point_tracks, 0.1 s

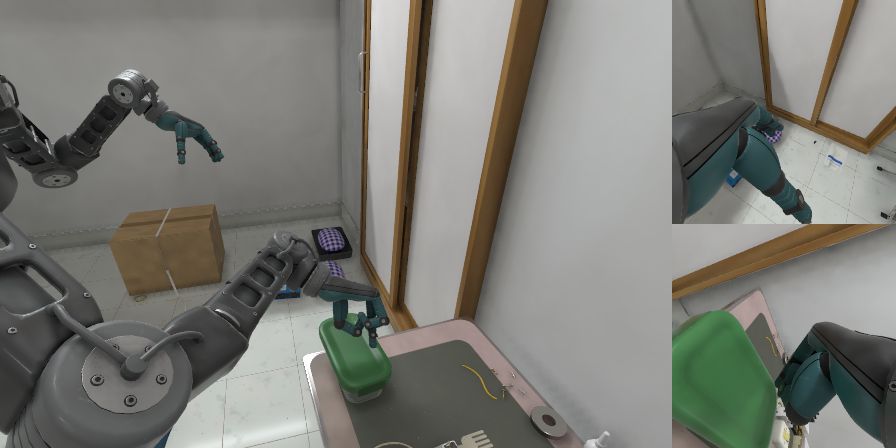R 64 212 608, 33 93 -12, 93 -30 23, 0, tips 21 44 81, 17 48 125, 6 43 75, -10 40 66. L -360 -178 903, 37 93 5, -54 25 -80, 96, tips 15 12 123, 21 -106 124, 4 -106 125, -13 -107 122. Base. Camera 572, -2 -88 -47
0: (348.2, 276.9, 0.623)
1: (365.7, 342.6, 0.606)
2: (375.7, 338.4, 0.611)
3: (0.021, 0.044, 0.081)
4: (0.017, 0.048, 0.125)
5: (0.006, 0.043, 0.075)
6: (-0.010, 0.040, 0.066)
10: (182.9, 114.2, 0.897)
11: (180.8, 158.8, 0.856)
12: (218.1, 154.6, 0.950)
13: (0.015, 0.012, 0.123)
14: (0.021, -0.106, 0.124)
15: (0.004, -0.106, 0.125)
16: (-0.013, -0.107, 0.122)
base: (0.000, 0.000, 0.000)

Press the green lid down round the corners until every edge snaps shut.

0: (354.6, 290.7, 0.604)
1: (372.8, 359.0, 0.587)
2: (383.0, 354.5, 0.591)
3: (0.022, 0.044, 0.080)
5: (0.007, 0.044, 0.074)
6: (-0.010, 0.040, 0.067)
10: (183.0, 114.0, 0.898)
11: (180.9, 158.6, 0.857)
12: (218.2, 154.4, 0.950)
